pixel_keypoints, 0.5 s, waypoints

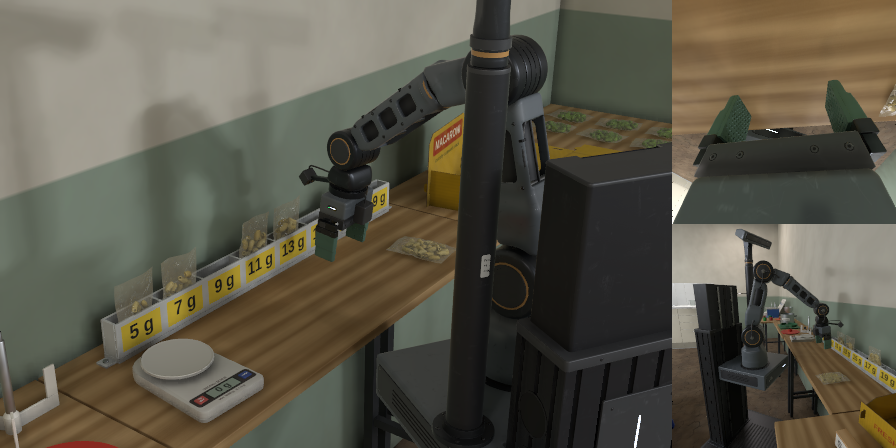R 9 33 1620, -12 89 45, 54 -32 78, 94. Base. Camera 758, 0 -92 -39

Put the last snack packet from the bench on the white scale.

R583429583566529579591499576 B500500500
